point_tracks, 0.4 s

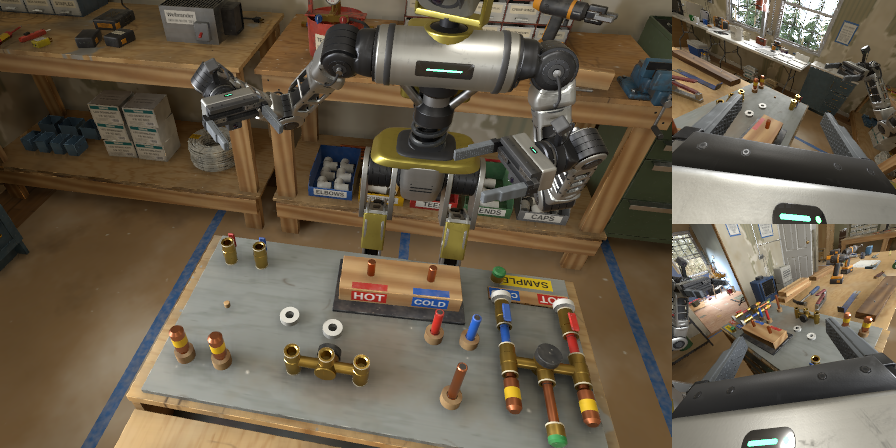R -170 -181 894, 55 69 -47, -82 36 -44, 110. L 245 -89 787, -97 22 -5, -20 -69 69, 110. Base. Camera 739, 0 -74 -67
0: (225.0, 100.5, 0.951)
1: (279.2, 125.1, 0.923)
2: (220.9, 142.7, 0.866)
10: (536.9, 158.6, 0.794)
11: (458.6, 151.8, 0.832)
12: (488.9, 197.0, 0.742)
base: (0.000, 0.000, 0.000)

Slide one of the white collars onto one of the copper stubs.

0: (224.7, 100.2, 0.952)
1: (278.8, 124.8, 0.924)
2: (220.5, 142.3, 0.867)
10: (536.2, 158.3, 0.794)
11: (457.9, 151.5, 0.832)
12: (488.1, 196.6, 0.742)
base: (0.011, 0.000, 0.052)
